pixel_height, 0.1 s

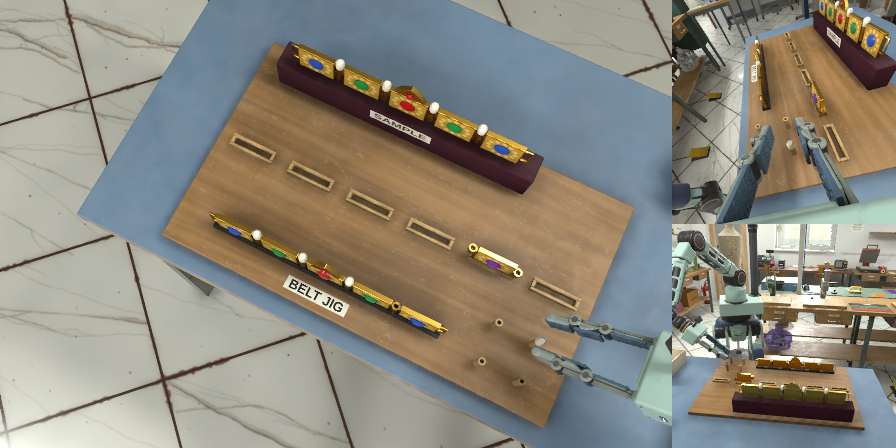R 289 926 87, -71 60 36, 45 0 89, 35. Base. Camera 1039, 0 97 26, 100 0 0

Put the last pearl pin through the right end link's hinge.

R555340111500500500500 B500500500
